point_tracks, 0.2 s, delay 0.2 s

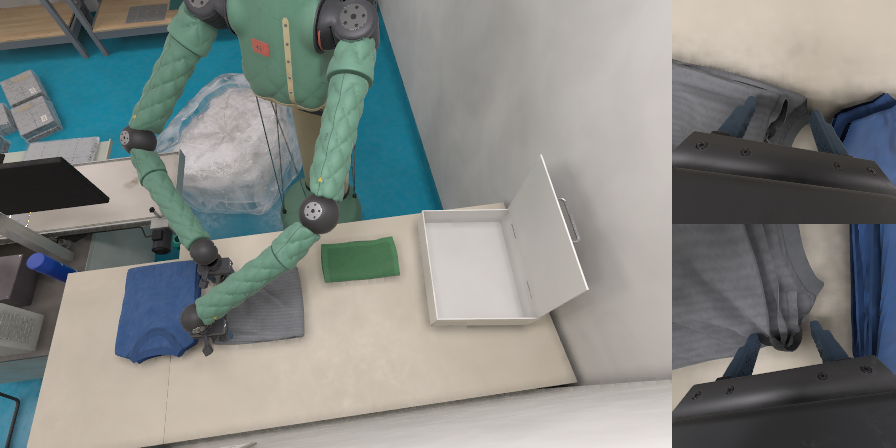R -430 210 1327, 5 56 83, -99 11 -1, 70. L -417 400 1229, 5 54 84, -100 10 0, 74. Base. Camera 1313, -3 -46 -89
0: (212.1, 263.1, 1.228)
1: (234.6, 276.4, 1.327)
2: (211.3, 278.8, 1.327)
10: (205.4, 325.5, 1.129)
11: (204.6, 336.8, 1.229)
12: (230.9, 334.2, 1.229)
base: (0.000, 0.000, 0.000)

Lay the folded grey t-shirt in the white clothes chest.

0: (214.2, 265.8, 1.252)
1: (236.2, 278.6, 1.351)
2: (213.3, 281.0, 1.351)
10: (207.5, 327.0, 1.152)
11: (206.5, 338.1, 1.252)
12: (232.3, 335.5, 1.253)
